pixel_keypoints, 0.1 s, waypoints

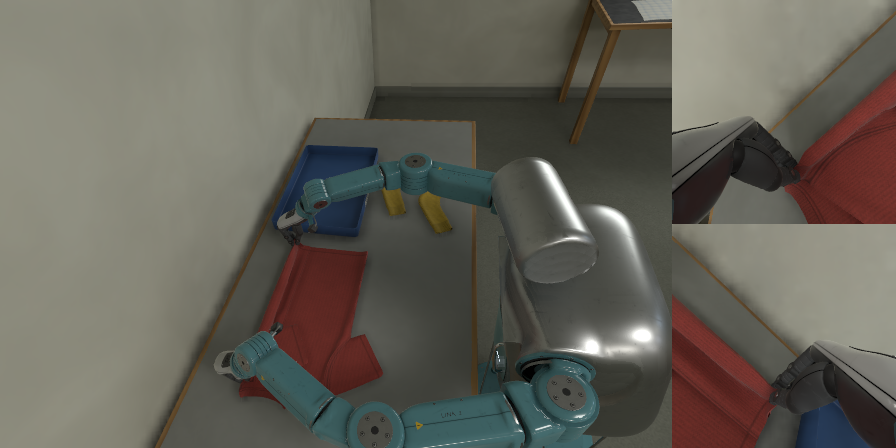R -133 54 1245, 12 69 71, -97 -8 24, 0, tips 16 38 125, 22 50 126, 3 46 123. L -231 373 957, 12 69 72, 97 8 -24, 0, tips 16 -35 126, 22 -50 125, 7 -51 126. Base. Camera 962, -12 -69 -72

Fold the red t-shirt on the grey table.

R448488511459528510453528510t504535481i496476487m502494496 L388696514405728514401727512t504460480i496525487m498512493 B500500500
